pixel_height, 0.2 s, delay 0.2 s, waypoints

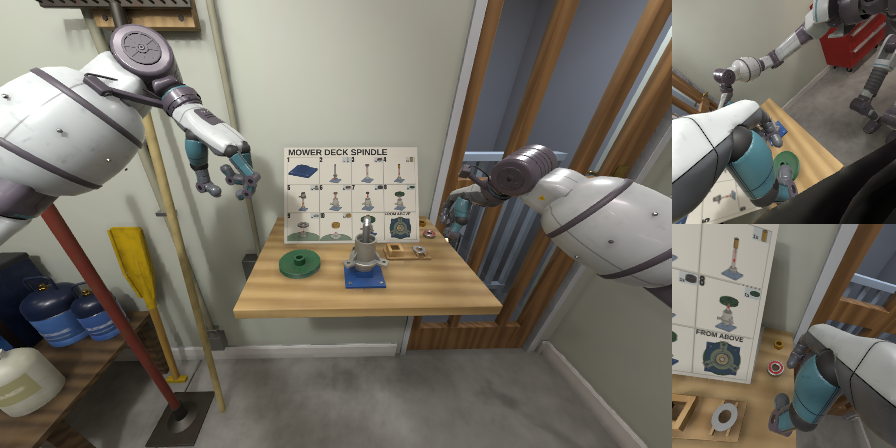R 321 323 581, -28 96 5, 22 1 97, 29, tips 24 24 134, 25 93 135, 9 54 93. L -210 161 420, 0 100 1, -97 -1 24, 20, tips 24 -30 133, 25 -86 135, 9 -54 92. Camera 381, 0 47 88, 100 0 0

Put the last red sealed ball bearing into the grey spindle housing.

R431228027500516498501t500500500i500500500m500500500 L229197219500500500499t500500499i500500499m500501500
